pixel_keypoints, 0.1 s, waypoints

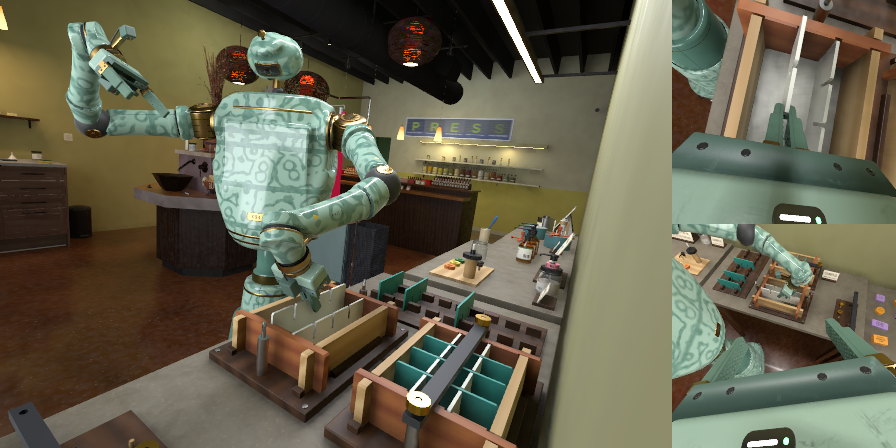R -428 -274 783, 69 72 -11, -13 -2 -99, 110. L -49 176 759, 24 77 59, 80 18 -57, 5. Base. Camera 1245, 10 -98 -18

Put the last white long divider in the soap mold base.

R279265501 L459572504479630506472627501 B500500499
